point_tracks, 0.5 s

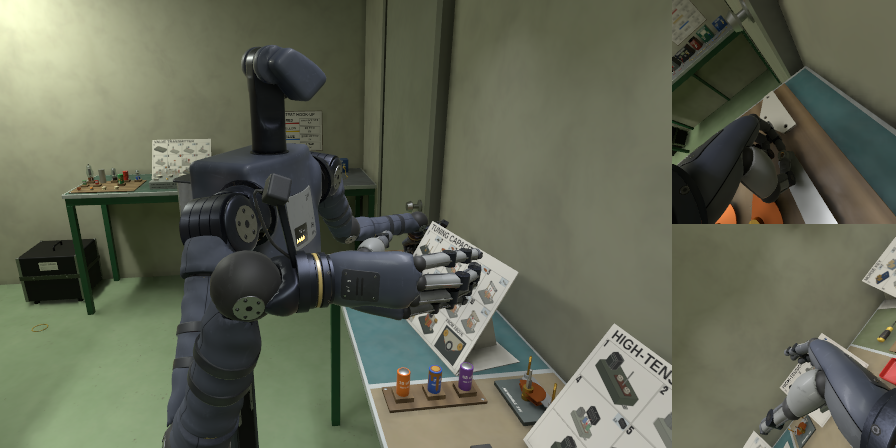R 110 30 547, 62 -21 76, 79 21 -58, 96, tips 15 -12 123, 21 106 124, 4 106 125, -13 107 122, -28 104 102. L 324 151 1759, 11 96 25, 5 25 -97, 4, tips 18 -33 106, 18 -59 108, 6 -43 67, -10 -40 60, -21 -40 54. Base. Camera 711, 0 -95 -32
0: (370.3, 277.4, 0.457)
1: (384.7, 236.6, 0.581)
2: (471.2, 259.4, 0.514)
3: (0.015, -0.012, 0.123)
4: (0.021, 0.106, 0.124)
5: (0.004, 0.106, 0.125)
6: (-0.013, 0.107, 0.122)
7: (-0.028, 0.104, 0.102)
10: (415.7, 232.3, 1.728)
11: (418.5, 262.6, 1.747)
12: (417.1, 260.6, 1.770)
13: (0.018, -0.033, 0.106)
14: (0.018, -0.059, 0.108)
15: (0.006, -0.043, 0.067)
16: (-0.010, -0.040, 0.060)
17: (-0.021, -0.040, 0.054)
base: (0.000, 0.000, 0.000)

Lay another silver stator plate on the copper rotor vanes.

0: (370.3, 277.5, 0.456)
1: (384.7, 236.7, 0.581)
2: (471.1, 259.4, 0.514)
10: (415.9, 229.2, 1.725)
11: (418.6, 259.5, 1.745)
12: (417.4, 257.9, 1.765)
13: (0.018, -0.038, 0.104)
14: (0.019, -0.052, 0.105)
15: (0.006, -0.043, 0.063)
16: (-0.010, -0.041, 0.057)
17: (-0.021, -0.040, 0.052)
